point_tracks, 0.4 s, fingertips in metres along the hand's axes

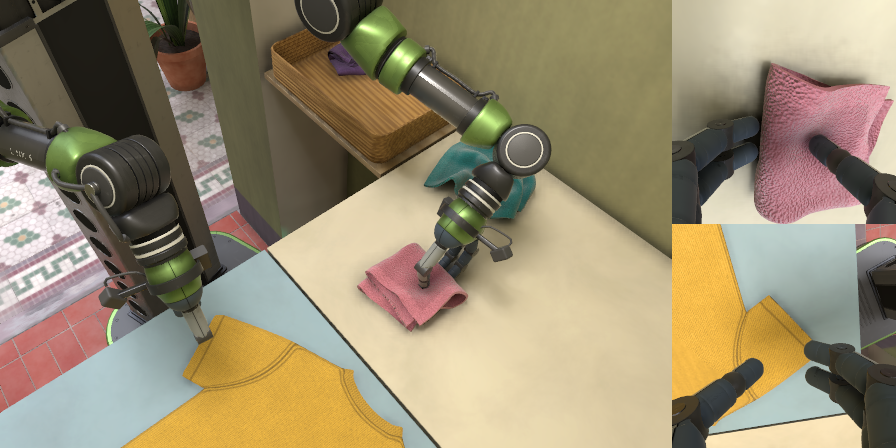R -194 129 738, 0 61 80, -53 -67 51, 32, tips 0 -25 146, 12 24 147, -12 24 146. L 165 81 881, -20 71 67, -76 32 -56, 40, tips 0 29 145, 12 -28 146, -12 -28 146. Base. Camera 776, 0 -61 -79
0: (171.0, 270.1, 0.642)
1: (200.4, 332.3, 0.724)
2: (185.1, 303.1, 0.751)
3 thumb: (0.000, -0.025, 0.146)
4 index: (0.012, 0.024, 0.147)
5 middle: (-0.012, 0.024, 0.146)
10: (462.5, 219.6, 0.800)
11: (424.0, 279.5, 0.864)
12: (448.0, 265.9, 0.897)
13 thumb: (0.000, 0.029, 0.145)
14 index: (0.012, -0.028, 0.146)
15 middle: (-0.012, -0.028, 0.146)
base: (0.000, 0.000, 0.000)

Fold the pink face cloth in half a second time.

0: (170.7, 270.1, 0.642)
1: (200.2, 332.3, 0.724)
2: (184.9, 302.9, 0.751)
4 index: (0.012, 0.025, 0.147)
10: (463.6, 219.1, 0.801)
11: (426.6, 278.1, 0.867)
12: (447.6, 266.2, 0.896)
13 thumb: (0.000, 0.021, 0.143)
14 index: (0.012, -0.023, 0.146)
15 middle: (-0.012, -0.024, 0.145)
